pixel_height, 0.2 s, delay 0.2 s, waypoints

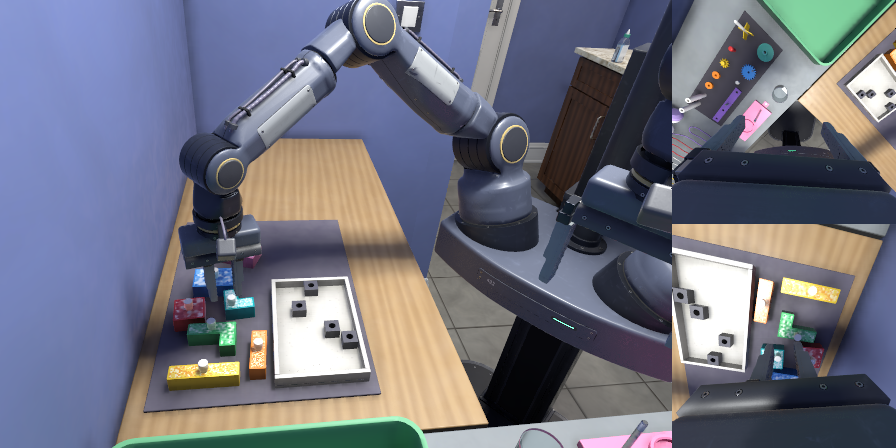R -142 507 551, 1 100 0, -92 1 -40, 28. L 290 293 333, 0 100 0, -71 0 70, 110. Base. Camera 627, 4 56 83, 100 -7 0

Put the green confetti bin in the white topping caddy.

R209308076500476500500 L609298334 B500500501
